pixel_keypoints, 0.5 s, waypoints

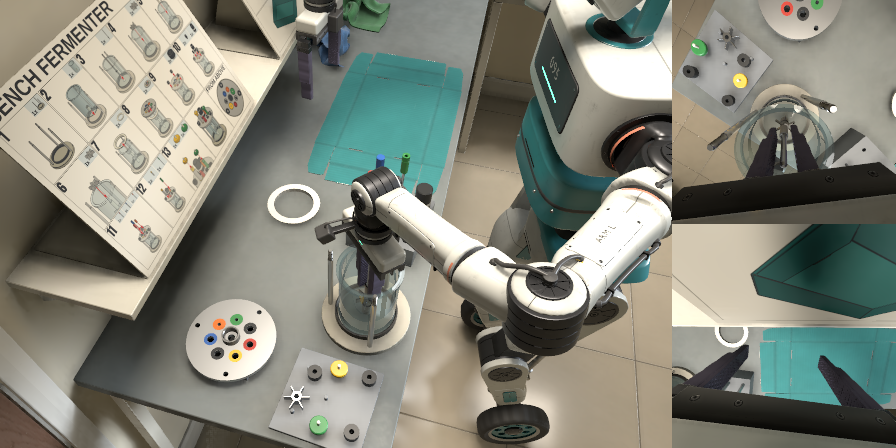R -33 -330 1226, 0 64 77, 41 -70 58, 128. L 61 116 1025, 0 64 77, -48 -68 56, 26. Base. Camera 973, 0 -63 -77

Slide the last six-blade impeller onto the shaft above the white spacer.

R483204500 L536523483527570484539597484 B500500500
